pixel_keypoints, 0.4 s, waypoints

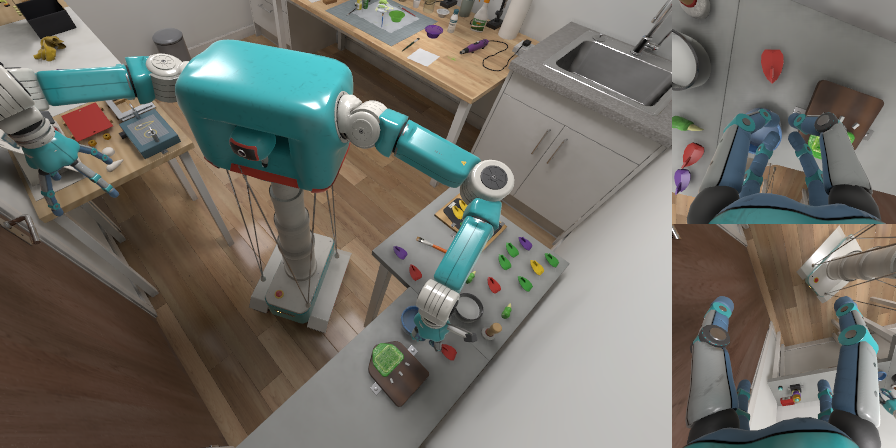R -528 -83 681, -1 55 84, 95 26 -16, 126, tips 0 -73 123, 72 0 123, 0 72 123, -72 0 123. L 243 290 847, 14 61 78, 24 74 -63, 18, tips 0 16 123, 16 0 123, 0 -16 123, -16 0 123. Base. Camera 965, 1 -55 -83

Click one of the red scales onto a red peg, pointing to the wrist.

R206374501 L614651522612688517604663522t500500500i500500500m500499500r500500500 B499500500
